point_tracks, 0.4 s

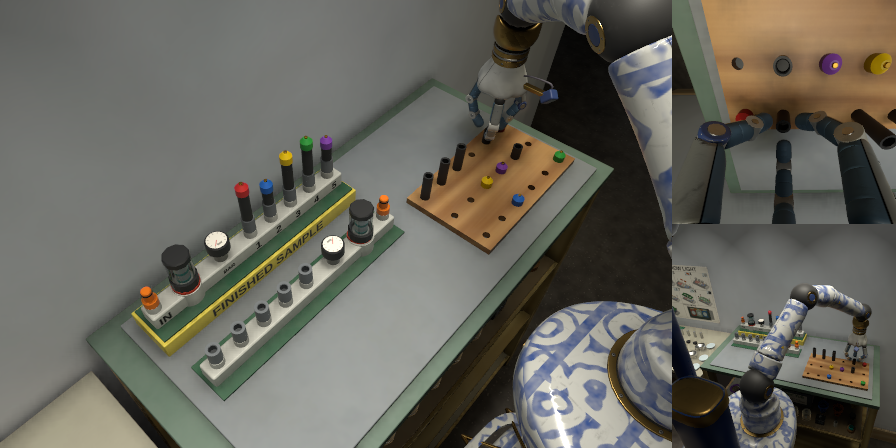R 298 -190 1070, 0 64 77, -96 23 -19, 29, tips 0 -23 147, 19 11 147, -20 11 147. Base. Camera 770, -1 -64 -77
0: (503.6, 72.0, 0.978)
1: (500.6, 122.3, 1.075)
2: (477.7, 127.2, 1.066)
3: (0.000, -0.023, 0.147)
4: (0.019, 0.011, 0.147)
5: (-0.020, 0.011, 0.147)
base: (0.000, 0.000, 0.000)

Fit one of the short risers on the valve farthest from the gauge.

0: (501.6, 78.9, 0.988)
1: (498.7, 127.8, 1.086)
2: (476.1, 132.8, 1.077)
3: (0.000, -0.023, 0.146)
5: (-0.019, 0.011, 0.147)
